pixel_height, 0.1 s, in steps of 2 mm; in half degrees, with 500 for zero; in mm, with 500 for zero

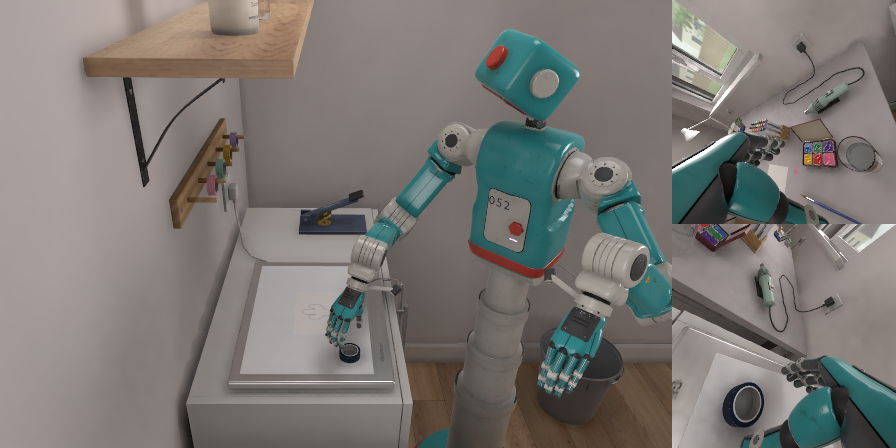R 34 666 770, 0 100 0, -56 0 -83, 59, tips 10 -4 82, 14 65 83, 3 65 83, -8 66 80, -18 65 70. L 300 493 503, 0 100 0, 70 0 72, 63, tips 10 8 81, 14 -69 82, 3 -70 83, -8 -70 80, -19 -69 68. Camera 1545, 1 48 88, 100 -1 0

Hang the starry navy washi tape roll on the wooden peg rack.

R350341429500500500501t500500500i500500500m500501499r500499500l500501500 L556369526500500500500
